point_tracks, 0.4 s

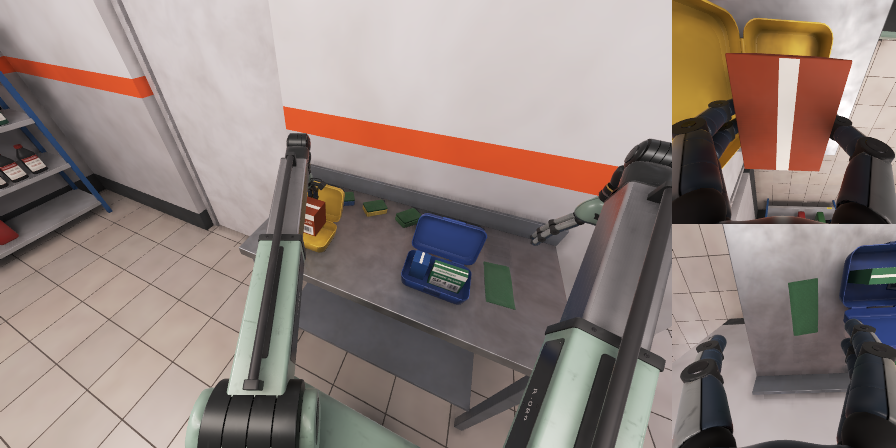R 587 58 632, 0 73 69, -90 -30 31, 126, tips 0 -75 146, 12 74 147, -12 74 147. L -110 -58 914, 0 73 69, -43 62 -66, 82, tips 0 51 146, 12 -48 147, -12 -48 147. Camera 729, 0 -73 -69
0: (604.4, 209.6, 0.549)
1: (605.4, 256.0, 0.609)
2: (535.7, 237.0, 0.655)
3: (0.000, -0.075, 0.146)
4: (0.012, 0.074, 0.147)
5: (-0.012, 0.074, 0.147)
10: (301.6, 178.8, 0.832)
11: (297.2, 215.3, 0.881)
12: (311.5, 199.1, 0.948)
13: (0.000, 0.051, 0.146)
14: (0.012, -0.048, 0.147)
15: (-0.012, -0.048, 0.147)

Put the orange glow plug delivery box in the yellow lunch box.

0: (604.6, 209.7, 0.549)
1: (605.5, 256.1, 0.609)
2: (535.8, 237.1, 0.655)
10: (301.8, 181.2, 0.837)
11: (298.4, 216.1, 0.891)
12: (310.7, 202.1, 0.948)
13: (0.000, 0.022, 0.142)
14: (0.012, -0.021, 0.144)
15: (-0.012, -0.022, 0.144)
